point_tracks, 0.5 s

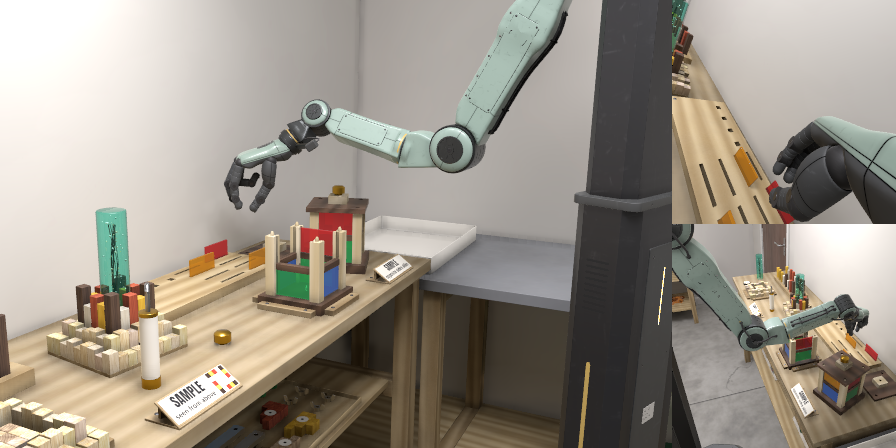R -209 -49 1676, -23 95 19, -97 -21 -15, 16, tips 19 39 149, 31 74 150, 8 74 150, -13 48 79. Base. Camera 467, 1 -98 -21
0: (256.5, 152.2, 1.653)
1: (253.2, 203.6, 1.679)
2: (238.1, 200.4, 1.674)
3: (0.019, 0.039, 0.149)
4: (0.031, 0.074, 0.150)
5: (0.008, 0.074, 0.150)
6: (-0.013, 0.048, 0.079)
base: (0.000, 0.000, 0.000)

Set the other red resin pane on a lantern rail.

0: (234.5, 165.6, 1.700)
1: (229.1, 214.7, 1.730)
2: (215.9, 209.7, 1.736)
3: (0.019, 0.038, 0.149)
5: (0.008, 0.073, 0.150)
